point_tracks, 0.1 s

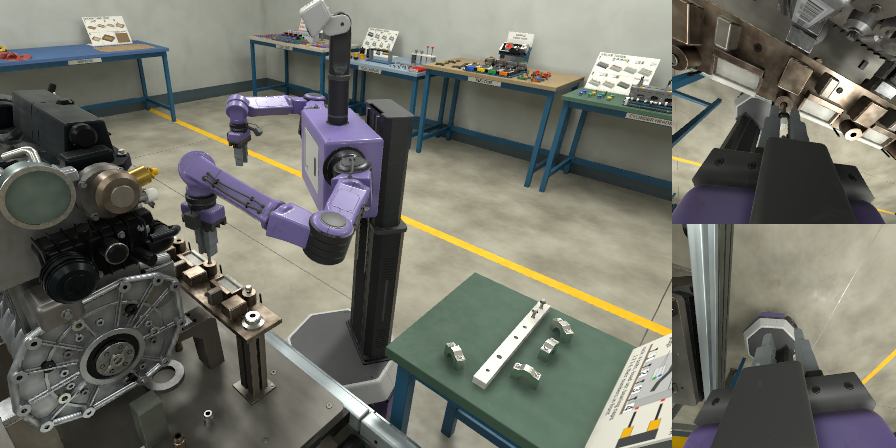R -368 -246 1733, -3 87 49, 27 -46 85, 30. L -314 62 1088, -3 87 49, -88 -26 40, 15. Base. Camera 823, 3 -87 -49
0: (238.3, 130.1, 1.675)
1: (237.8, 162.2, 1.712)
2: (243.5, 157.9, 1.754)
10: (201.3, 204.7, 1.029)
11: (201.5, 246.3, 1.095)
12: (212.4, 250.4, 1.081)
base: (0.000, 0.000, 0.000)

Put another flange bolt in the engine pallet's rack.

10: (201.4, 206.5, 1.032)
11: (203.9, 248.7, 1.095)
12: (210.3, 251.1, 1.087)
